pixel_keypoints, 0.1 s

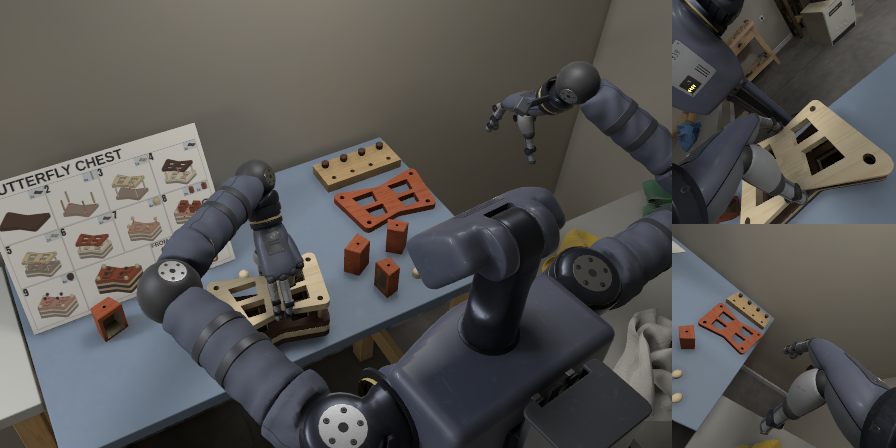R 349 -164 1438, -1 71 71, -50 -62 61, 96, tips 15 -13 123, 24 106 124, 7 106 125, -10 40 66, -22 39 59. L -117 130 1353, -1 71 71, -40 -65 65, 92, tips 16 8 124, 24 -99 126, 6 -99 125, -10 -43 56, -22 -41 51. Base. Camera 1147, 1 -71 -71

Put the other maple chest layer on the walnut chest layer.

R685301500t500500500i500500500r500500499l500500499 L433542505429579501447635508t501473503i500514502m500515500r500500500l501501501 B500500500
